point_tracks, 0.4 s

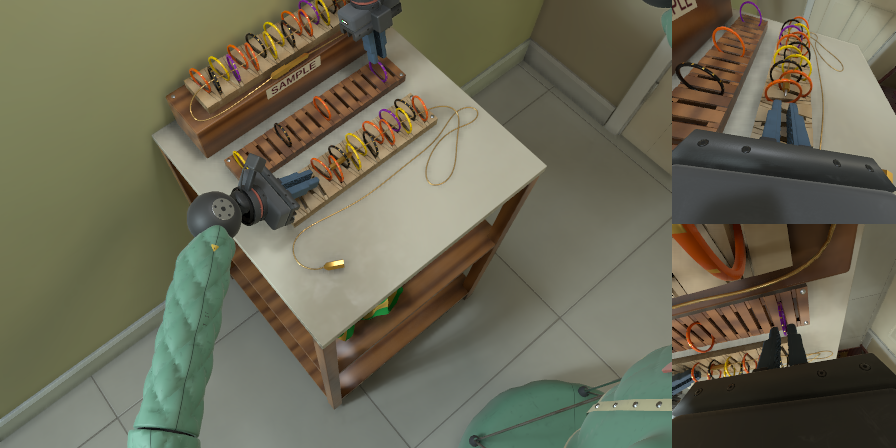R 80 -332 1183, 19 58 79, 78 -58 24, 11. L -50 -81 1117, 71 -35 61, 63 70 -34, 10. Camera 1017, -2 -42 -91
0: (366.9, -1.0, 1.088)
1: (369.7, 56.9, 1.179)
2: (382.0, 48.6, 1.186)
10: (256.2, 200.0, 1.044)
11: (312.8, 184.4, 1.112)
12: (302.9, 173.6, 1.122)

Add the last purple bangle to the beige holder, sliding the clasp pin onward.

0: (366.3, 5.0, 1.101)
1: (369.2, 61.8, 1.192)
2: (381.3, 53.6, 1.200)
10: (271.1, 190.5, 1.053)
11: (326.3, 175.7, 1.121)
12: (316.3, 164.9, 1.131)
